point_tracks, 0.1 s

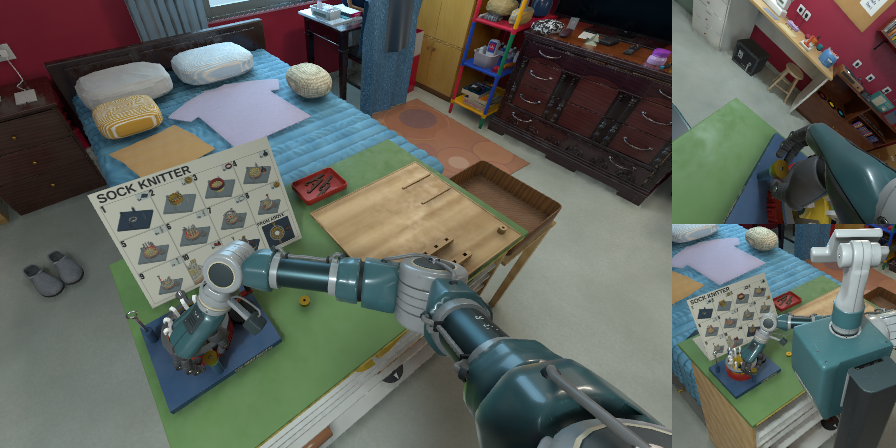R -245 258 644, 0 67 74, -77 47 -43, 30, tips 15 24 124, 24 69 125, 6 68 124, -10 40 57, -22 40 52. Base. Head -20 47. Camera 746, 0 -68 -73
0: (188.6, 329.3, 0.555)
1: (220.5, 347.7, 0.655)
2: (196.5, 364.3, 0.634)
3: (0.015, 0.024, 0.124)
4: (0.024, 0.069, 0.125)
5: (0.006, 0.068, 0.124)
6: (-0.010, 0.040, 0.057)
7: (-0.022, 0.040, 0.052)
base: (0.000, 0.000, 0.000)
head: (-0.349, 0.821)

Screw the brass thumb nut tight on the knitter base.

0: (189.1, 328.8, 0.555)
1: (216.4, 344.1, 0.660)
2: (200.5, 368.5, 0.628)
5: (0.006, 0.069, 0.124)
6: (-0.010, 0.040, 0.061)
7: (-0.021, 0.039, 0.056)
